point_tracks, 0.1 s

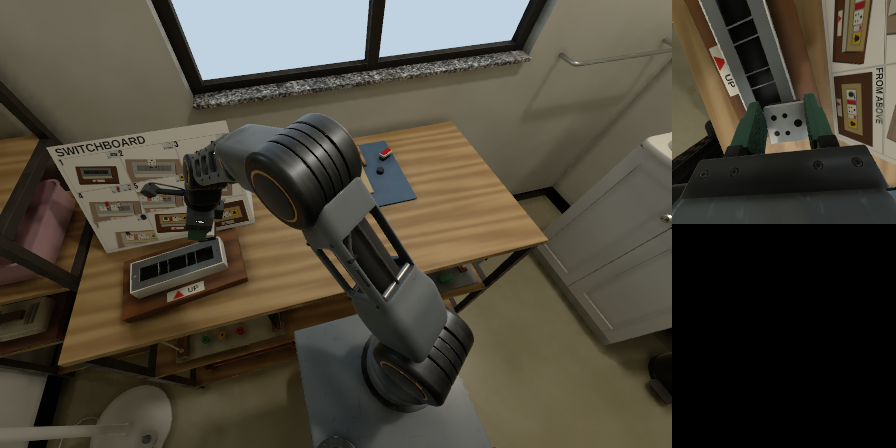R -338 7 684, -43 59 69, -22 -80 55, 43. Base. Camera 713, 0 -57 -82
0: (201.4, 193.6, 0.602)
1: (195.9, 236.8, 0.667)
2: (197.2, 215.8, 0.702)
base: (0.000, 0.000, 0.000)

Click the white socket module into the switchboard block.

0: (175.3, 207.7, 0.590)
1: (174.0, 251.1, 0.654)
2: (172.7, 233.1, 0.682)
